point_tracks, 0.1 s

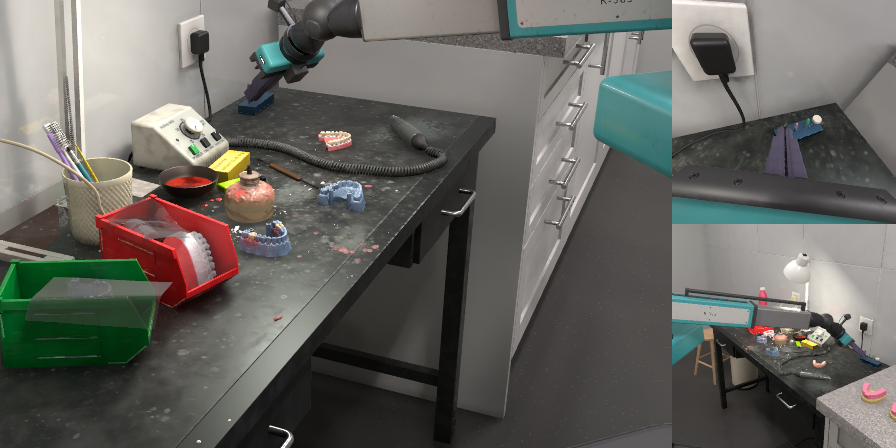R -159 -252 1842, -51 37 78, 74 -27 62, 1. Camera 587, 2 -91 -42
0: (281.6, 61.4, 1.749)
1: (248.2, 93.4, 1.836)
2: (256.8, 91.4, 1.849)

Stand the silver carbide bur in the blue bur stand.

0: (281.6, 63.1, 1.750)
1: (248.3, 95.0, 1.837)
2: (256.6, 93.1, 1.850)
